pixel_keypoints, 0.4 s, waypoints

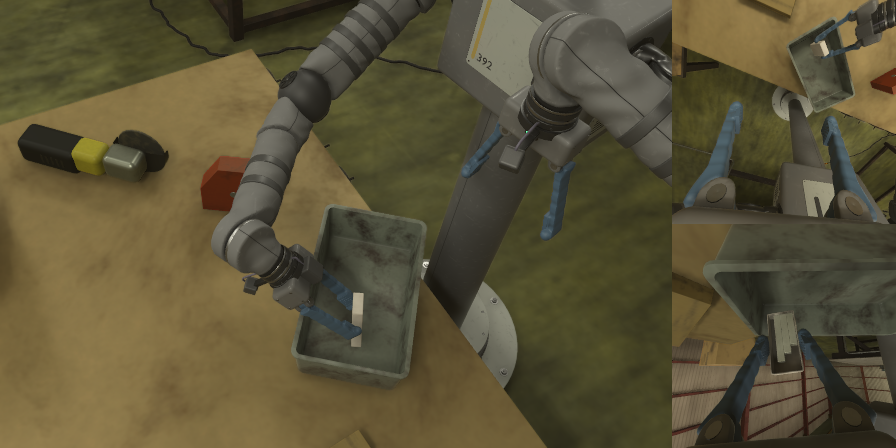R 26 161 1177, 68 54 50, 6 -72 69, 46. L 240 -36 928, -8 59 80, -68 -62 39, 124. Camera 1898, 8 -59 -80

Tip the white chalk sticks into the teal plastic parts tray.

R455600527511664514516620506
